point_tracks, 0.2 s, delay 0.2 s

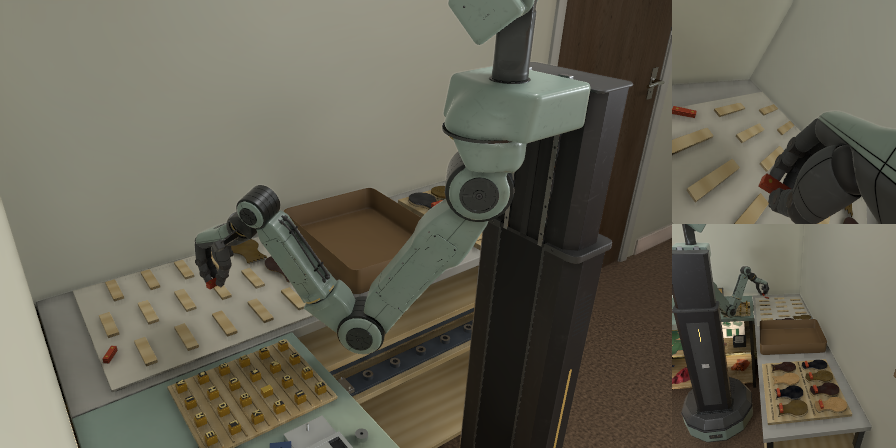R -279 123 1350, -7 86 50, -76 -37 53, 8, tips 19 42 148, 31 69 150, 8 70 150, -13 52 68. Base. Camera 879, -2 -89 -45
0: (212.7, 232.1, 1.289)
1: (218.7, 278.9, 1.343)
2: (210.8, 273.7, 1.357)
3: (0.019, 0.042, 0.148)
4: (0.031, 0.069, 0.150)
5: (0.008, 0.070, 0.150)
6: (-0.013, 0.052, 0.068)
base: (0.000, 0.000, 0.000)

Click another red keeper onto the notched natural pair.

0: (235.3, 225.0, 1.320)
1: (239.7, 269.7, 1.377)
2: (235.9, 265.4, 1.391)
3: (0.022, 0.064, 0.140)
4: (0.029, 0.057, 0.146)
5: (0.007, 0.060, 0.145)
